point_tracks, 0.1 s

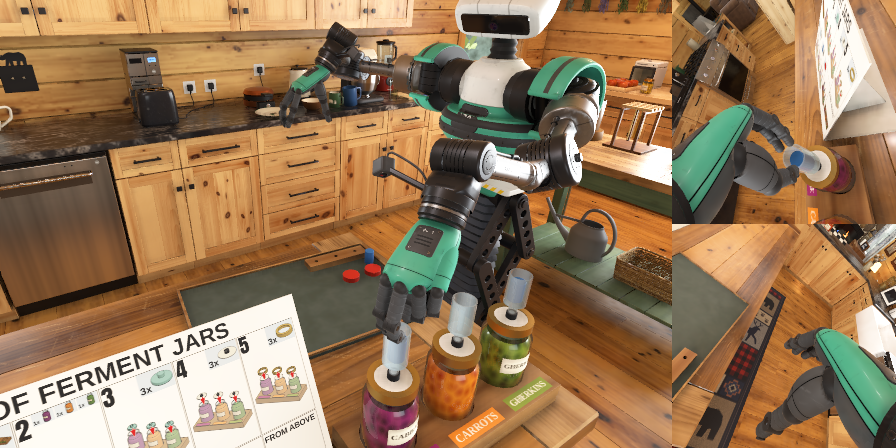R -72 -270 1129, -1 89 46, -89 21 -41, 96, tips 15 -12 123, 21 106 124, 4 106 125, -13 107 122, -28 104 102. L 84 127 561, -2 89 46, 56 -37 74, 24, tips 15 -27 124, 24 -65 125, 6 -65 125, -10 -43 56, -22 -42 51. Base. Camera 1547, 1 -89 -46
0: (306.3, 71.2, 1.073)
1: (327.2, 117.1, 1.153)
2: (286.6, 121.9, 1.105)
3: (0.015, -0.012, 0.123)
4: (0.021, 0.106, 0.124)
5: (0.004, 0.106, 0.125)
6: (-0.013, 0.107, 0.122)
7: (-0.028, 0.104, 0.102)
10: (408.3, 239.9, 0.507)
11: (406.9, 311.7, 0.578)
12: (391.6, 329.8, 0.545)
13: (0.015, -0.027, 0.124)
14: (0.024, -0.065, 0.125)
15: (0.006, -0.065, 0.125)
16: (-0.010, -0.043, 0.056)
17: (-0.022, -0.042, 0.051)
base: (0.000, 0.000, 0.000)

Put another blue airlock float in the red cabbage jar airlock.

0: (306.2, 71.2, 1.073)
1: (327.1, 117.1, 1.152)
2: (286.5, 121.9, 1.104)
10: (409.2, 225.1, 0.498)
11: (408.9, 298.6, 0.571)
12: (390.8, 319.1, 0.534)
13: (0.015, -0.024, 0.124)
14: (0.024, -0.070, 0.126)
15: (0.006, -0.070, 0.126)
16: (-0.010, -0.041, 0.062)
17: (-0.022, -0.040, 0.056)
